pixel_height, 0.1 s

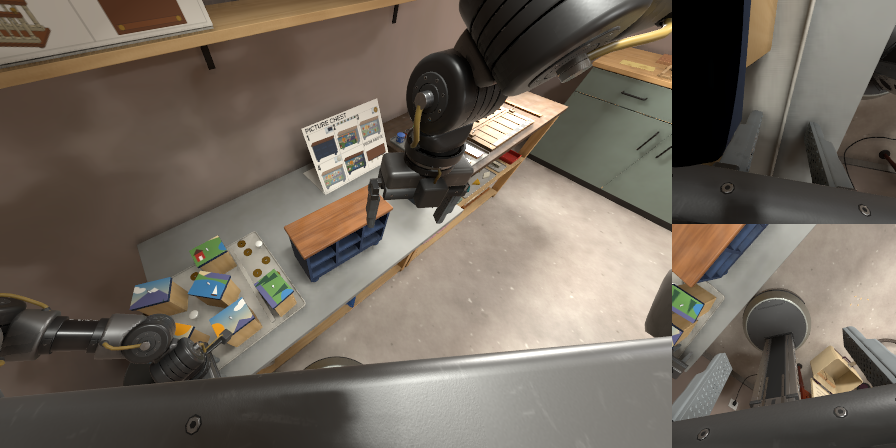R 120 316 246, 0 100 0, 100 0 8, 110. L -336 778 54, 0 100 0, 60 0 -80, 43. Base. Camera 795, 0 81 59, 100 0 0

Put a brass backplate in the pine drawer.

R405216478 L215369028 B500500500
